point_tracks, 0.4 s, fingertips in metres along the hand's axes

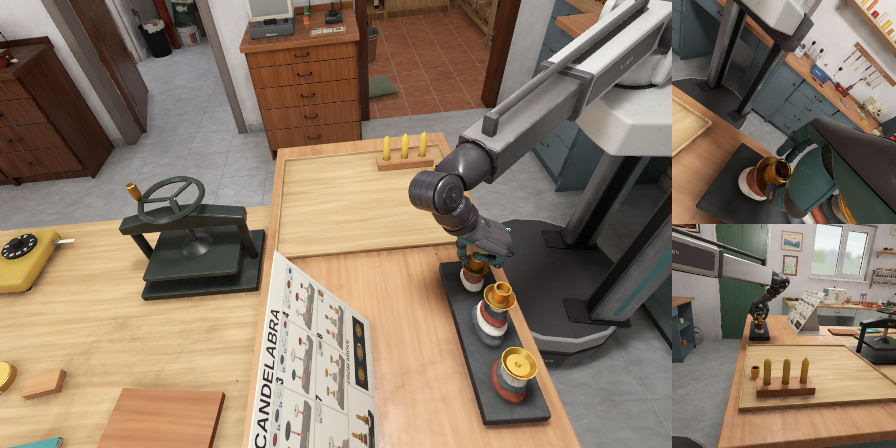R 294 70 751, 9 69 72, 100 -4 -9, 38, tips 15 21 122, 24 74 123, 6 74 122, -9 31 78, -18 32 70. Base. Camera 1532, -9 -69 -72
0: (491.2, 216.3, 0.664)
1: (464.0, 257.9, 0.753)
2: (493.3, 257.0, 0.748)
3 thumb: (0.015, 0.021, 0.122)
4 index: (0.024, 0.074, 0.123)
5 middle: (0.006, 0.074, 0.122)
6 ring: (-0.009, 0.031, 0.078)
7 little: (-0.018, 0.032, 0.070)
base: (0.000, 0.000, 0.000)

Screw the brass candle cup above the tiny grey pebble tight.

0: (491.0, 216.2, 0.664)
1: (465.7, 257.7, 0.752)
2: (491.3, 256.9, 0.748)
3 thumb: (0.015, 0.026, 0.122)
4 index: (0.023, 0.069, 0.123)
5 middle: (0.006, 0.070, 0.123)
7 little: (-0.018, 0.033, 0.071)
